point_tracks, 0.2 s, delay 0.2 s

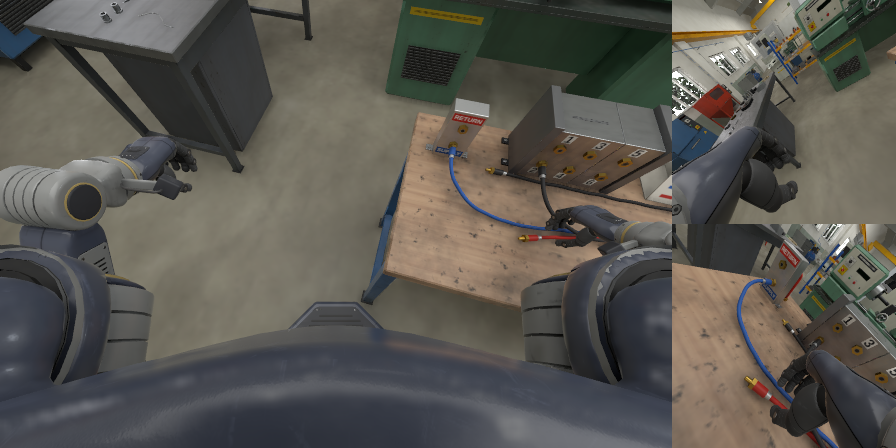R 561 27 642, -1 40 92, -14 -91 40, 26, tips 15 26 124, 21 68 125, 4 67 125, -13 68 122, -28 70 109. L -298 -96 507, 1 21 98, 0 98 -21, 25, tips 15 -27 124, 21 -67 125, 5 -67 125, -12 -68 121, -27 -70 109. Base. Head 0 66. Camera 1521, 0 -41 -91
0: (601.6, 212.8, 0.532)
1: (560.2, 242.0, 0.632)
2: (551.3, 225.2, 0.651)
3: (0.015, 0.026, 0.124)
4: (0.021, 0.068, 0.125)
5: (0.004, 0.067, 0.125)
6: (-0.013, 0.068, 0.122)
7: (-0.028, 0.070, 0.109)
10: (141.7, 144.7, 0.390)
11: (185.3, 186.1, 0.502)
12: (188.2, 164.9, 0.512)
13: (0.015, -0.027, 0.124)
14: (0.021, -0.067, 0.125)
15: (0.005, -0.067, 0.125)
16: (-0.012, -0.068, 0.121)
17: (-0.027, -0.070, 0.109)
base: (0.000, 0.000, 0.000)
head: (0.000, 1.150)

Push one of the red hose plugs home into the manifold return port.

0: (576.0, 215.2, 0.557)
1: (539.5, 243.3, 0.657)
2: (532.7, 226.9, 0.676)
3: (0.016, 0.026, 0.124)
6: (-0.013, 0.069, 0.122)
10: (141.3, 144.7, 0.390)
11: (185.0, 186.1, 0.502)
12: (187.9, 164.9, 0.512)
14: (0.021, -0.068, 0.125)
16: (-0.013, -0.067, 0.121)
17: (-0.027, -0.069, 0.110)
head: (0.001, 1.149)
